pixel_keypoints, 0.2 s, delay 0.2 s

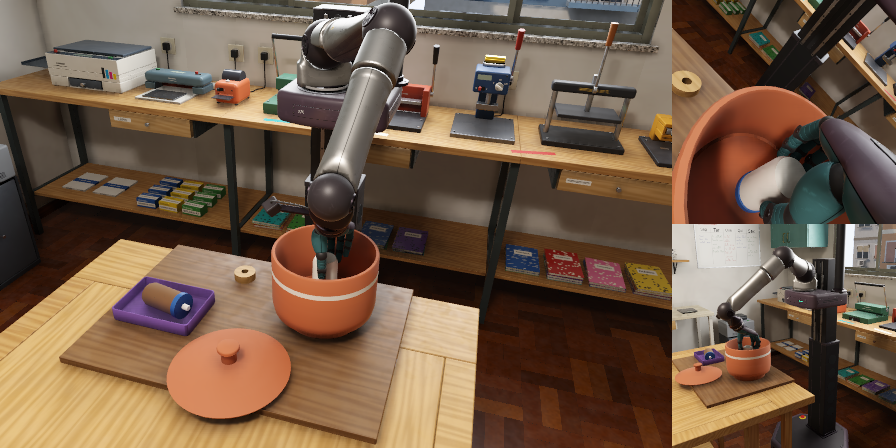R -24 80 1029, -4 87 50, 6 -49 87, 49, tips 16 15 125, 21 78 126, 4 79 126, -13 72 122, -27 74 109. Base. Camera 717, 4 -87 -49

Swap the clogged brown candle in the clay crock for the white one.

R488480499484575497487544502t499497500i500503500m500502500r500510500l500510500 B500500500
